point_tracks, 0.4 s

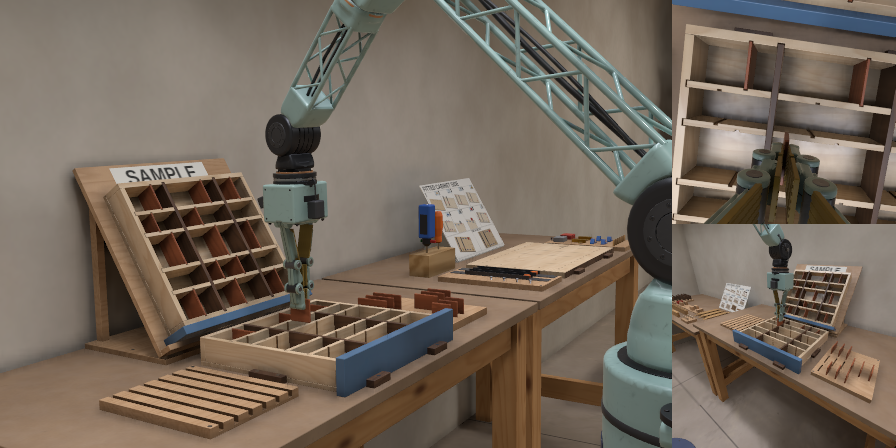R -75 154 1651, 4 99 13, 56 -12 82, 3. Camera 477, -2 -99 -12
0: (296.5, 239.9, 1.636)
1: (295.5, 298.0, 1.641)
2: (302.2, 295.7, 1.661)

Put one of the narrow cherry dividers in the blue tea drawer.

0: (259.9, 244.5, 1.591)
1: (258.8, 304.1, 1.597)
2: (265.1, 302.1, 1.614)
